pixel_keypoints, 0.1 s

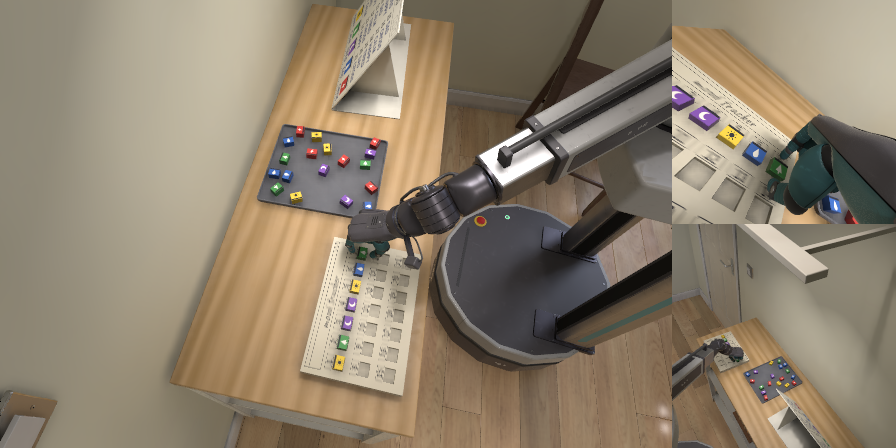R 59 59 905, -2 49 87, -97 -23 11, 12, tips 15 25 122, 16 71 123, 7 33 73, -8 29 68, -17 31 59. Base. Camera 855, 1 -49 -87

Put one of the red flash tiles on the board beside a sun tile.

R530499500534542500518535500t500497500i499502500m499502508r499501504l500501506
